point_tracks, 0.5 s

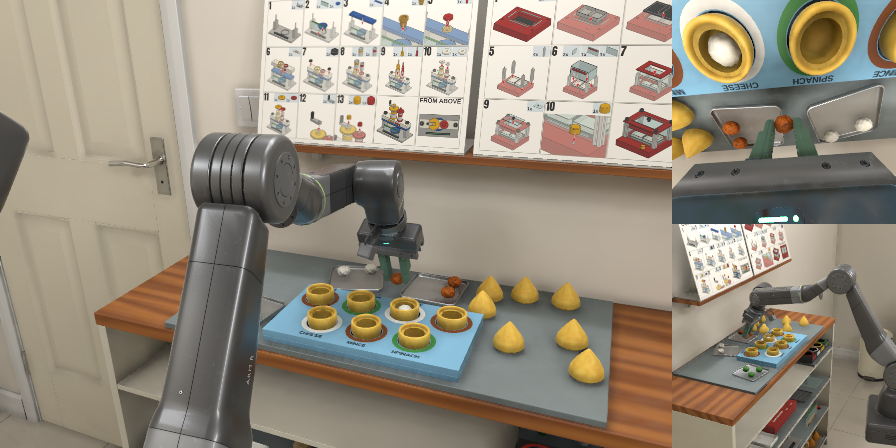R 118 97 1153, 19 74 64, -91 -12 40, 25. Base. Camera 1385, -4 -94 -35
0: (387.7, 227.6, 1.076)
1: (407.2, 275.1, 1.144)
2: (385.1, 271.7, 1.162)
base: (0.000, 0.000, 0.000)

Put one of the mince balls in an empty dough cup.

0: (321.8, 223.7, 1.046)
1: (345.5, 272.7, 1.115)
2: (324.4, 269.3, 1.133)
